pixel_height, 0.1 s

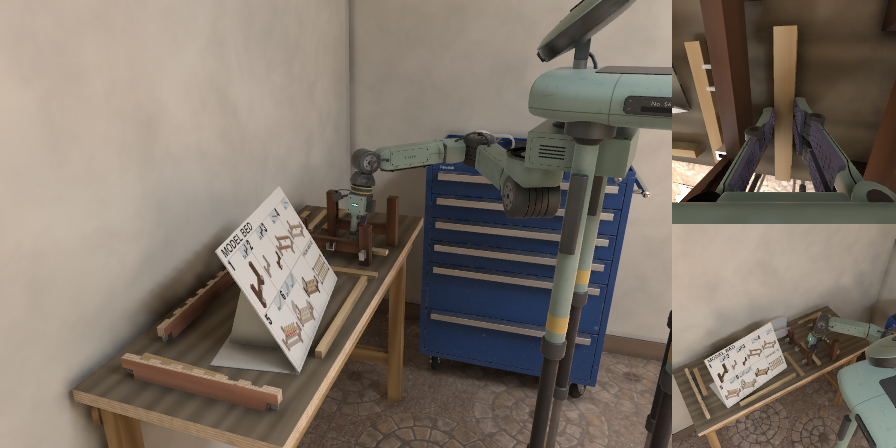R 40 616 1447, -16 98 -13, 35 18 92, 23. Base. Camera 660, -1 36 93, 100 2 0

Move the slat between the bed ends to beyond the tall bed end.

R353229082500500500477 B500500500
